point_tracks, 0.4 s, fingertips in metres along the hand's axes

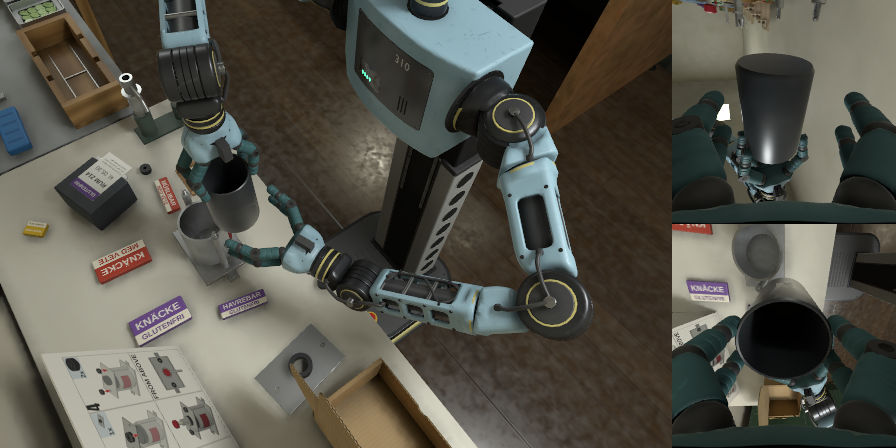R -188 -83 815, 0 50 87, 80 -52 30, 74, tips 19 -45 131, 19 46 131, -19 45 131, -19 -46 131. L -145 -4 873, -85 -49 18, -52 77 -37, 108, tips 19 62 131, 19 -62 131, -19 -62 131, -19 62 132. Base. Camera 1839, 3 -51 -86
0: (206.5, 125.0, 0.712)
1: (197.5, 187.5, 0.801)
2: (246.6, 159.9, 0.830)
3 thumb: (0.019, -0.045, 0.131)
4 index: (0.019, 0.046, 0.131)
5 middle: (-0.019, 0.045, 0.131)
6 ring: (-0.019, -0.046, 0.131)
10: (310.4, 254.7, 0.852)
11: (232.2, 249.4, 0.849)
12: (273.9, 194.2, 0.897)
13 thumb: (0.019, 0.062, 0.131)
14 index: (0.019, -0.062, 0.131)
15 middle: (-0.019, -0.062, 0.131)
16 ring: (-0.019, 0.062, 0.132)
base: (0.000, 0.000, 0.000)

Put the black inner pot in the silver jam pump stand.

0: (177.5, 115.0, 0.720)
1: (175.1, 175.8, 0.811)
2: (216.9, 153.3, 0.836)
3 thumb: (0.019, -0.035, 0.131)
4 index: (0.019, 0.030, 0.131)
5 middle: (-0.019, 0.029, 0.131)
6 ring: (-0.019, -0.031, 0.131)
10: (301.9, 273.9, 0.844)
11: (238.5, 297.5, 0.890)
12: (255.8, 229.8, 0.912)
13 thumb: (0.019, 0.063, 0.131)
